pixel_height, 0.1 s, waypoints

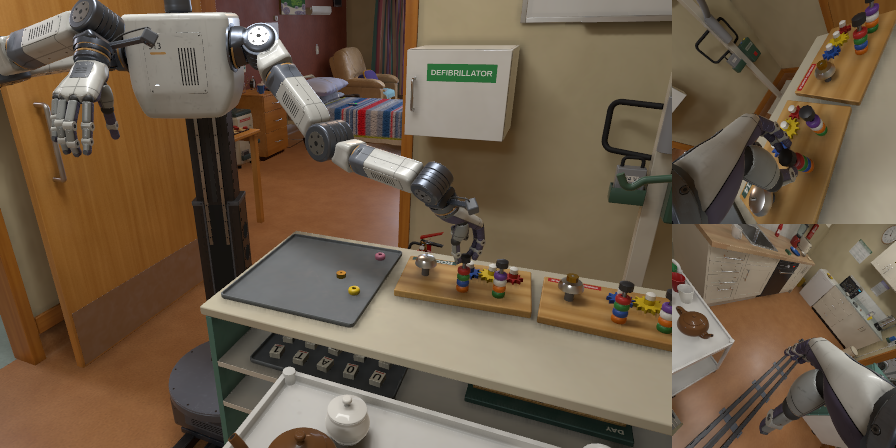R -429 192 867, 0 100 0, -4 0 -100, 96, tips 15 -12 123, 21 106 124, 4 106 125, -13 107 122, -28 104 102. L 296 522 1034, 0 100 -1, -85 0 -52, 29, tips 15 -25 125, 24 -69 125, 6 -69 126, -10 -41 65, -22 -40 58. Base. Camera 640, -1 39 92, 100 2 0

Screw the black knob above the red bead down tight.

R099139448 L464255117501497500501t501500500i500500500m500500500r500500499l500500500
